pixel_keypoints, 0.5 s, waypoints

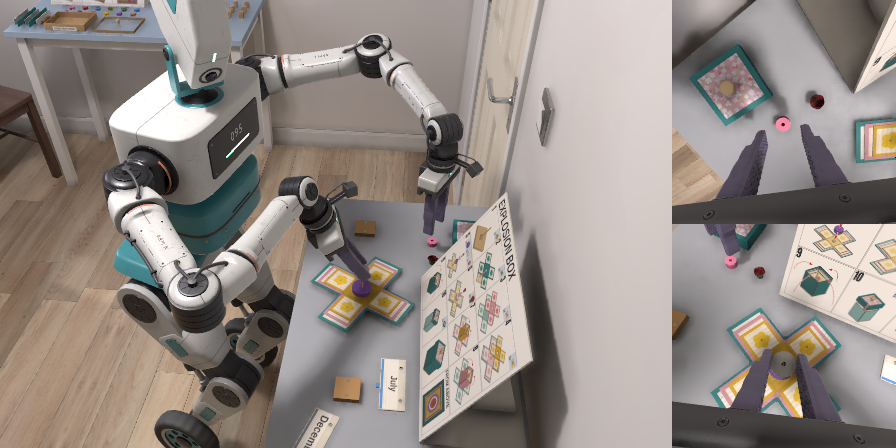R 56 96 1370, 50 60 62, 17 64 -75, 33. L 234 -3 1503, 1 76 65, -55 55 -64, 46. Base. Camera 1046, -1 -76 -65

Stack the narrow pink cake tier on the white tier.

R498529513523566510527588514 L600459520 B500500500
